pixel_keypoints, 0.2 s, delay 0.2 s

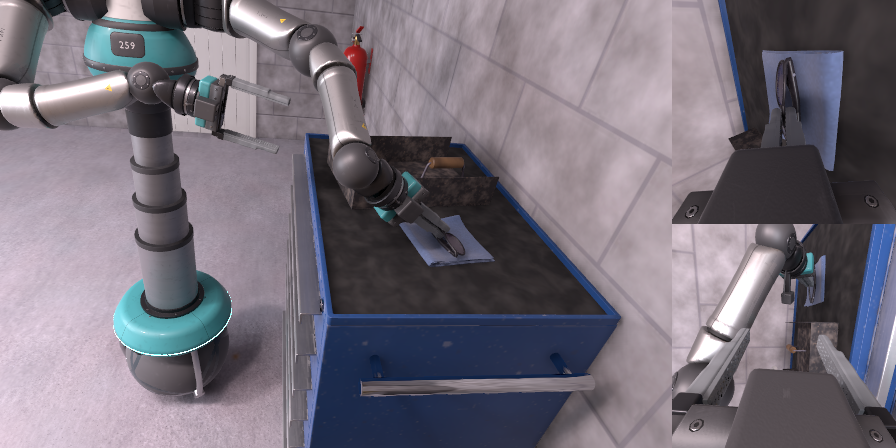R -103 -174 738, 95 30 7, -29 79 54, 80. L 190 9 766, 70 42 57, -65 71 27, 4. Camera 433, 11 -83 -54

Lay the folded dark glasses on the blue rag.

R375319500 L562462500595518502610495497
